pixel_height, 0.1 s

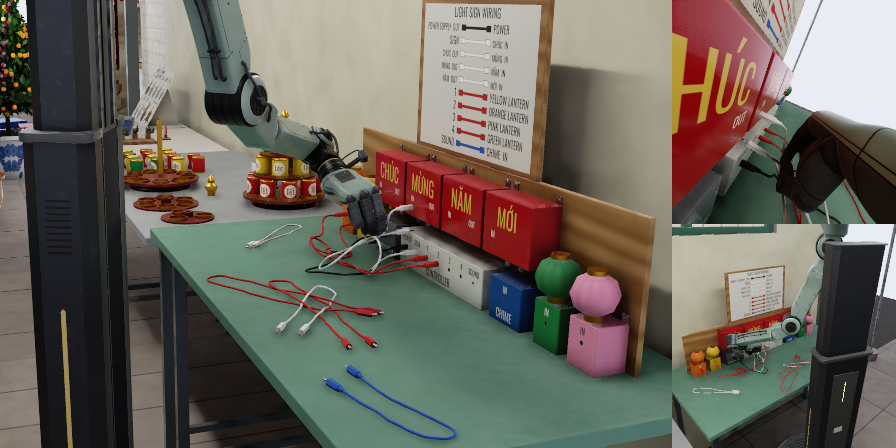R 96 473 1864, 36 91 -19, 31 -31 -90, 0, tips 20 51 128, 25 62 130, 8 54 76, -13 52 68. Base. Camera 546, 0 23 97, 100 -2 0

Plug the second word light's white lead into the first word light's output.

R375234075t505521487i505479485m500499500r500500500 B500500500
